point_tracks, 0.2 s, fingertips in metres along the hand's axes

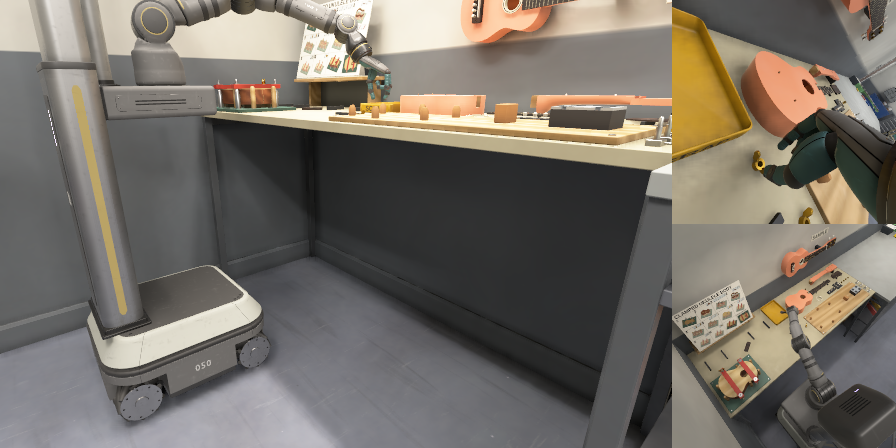R 131 -388 1192, 1 95 32, 89 14 -44, 15, tips 13 20 104, 13 58 105, 5 37 63. Base. Camera 877, -1 -95 -32
0: (379.3, 51.6, 1.153)
1: (372.9, 94.8, 1.199)
2: (383.6, 94.7, 1.184)
3 thumb: (0.013, 0.020, 0.104)
4 index: (0.013, 0.058, 0.105)
5 middle: (0.005, 0.037, 0.063)
base: (0.000, 0.000, 0.000)

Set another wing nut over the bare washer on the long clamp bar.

0: (379.6, 54.8, 1.154)
1: (373.3, 97.8, 1.200)
2: (384.1, 97.8, 1.185)
3 thumb: (0.012, 0.020, 0.104)
4 index: (0.013, 0.059, 0.105)
